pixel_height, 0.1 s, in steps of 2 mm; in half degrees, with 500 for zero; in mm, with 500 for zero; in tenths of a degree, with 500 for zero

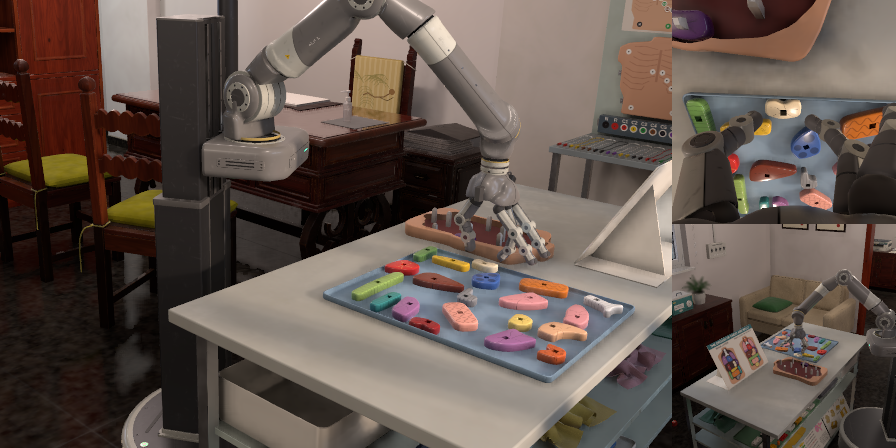R 359 571 1613, 0 100 0, 76 0 -65, 58, tips 0 -42 176, 30 124 157, 0 39 178, -30 124 157. Base. Camera 1450, 1 31 95, 100 -4 0

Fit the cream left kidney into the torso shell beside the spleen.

R485248437499498500504t500497500i500500500m500503500r500499500 B500500500
